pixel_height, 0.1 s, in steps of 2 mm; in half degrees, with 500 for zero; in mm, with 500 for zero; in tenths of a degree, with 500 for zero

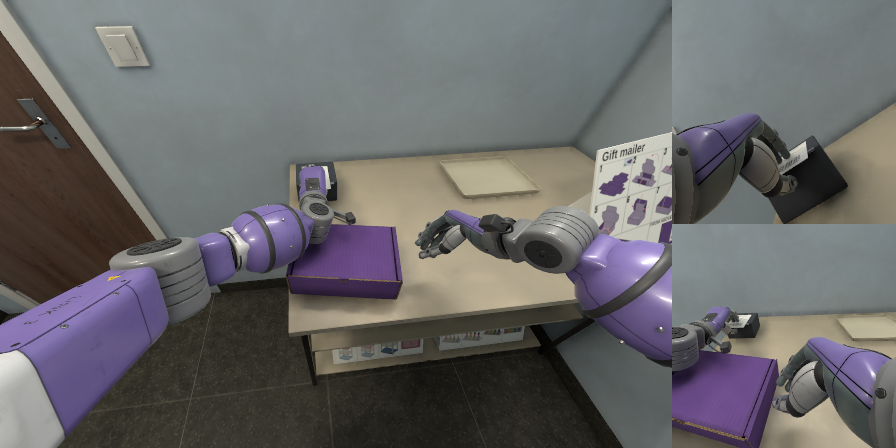R 179 417 340, -57 82 4, 13 4 99, 14, tips 15 32 125, 21 61 125, 4 61 126, -12 62 122. L -54 459 601, -8 71 70, 8 70 -71, 26, tips 15 -26 125, 21 -67 125, 4 -67 125, -13 -68 122. Base. Camera 1357, 0 72 70, 100 0 0

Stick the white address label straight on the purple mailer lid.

R423247470500500500499t500500500i500500500m500500500r500500500 L316184449500500500490t500494500i500505500m500505500r500505500 B500500500
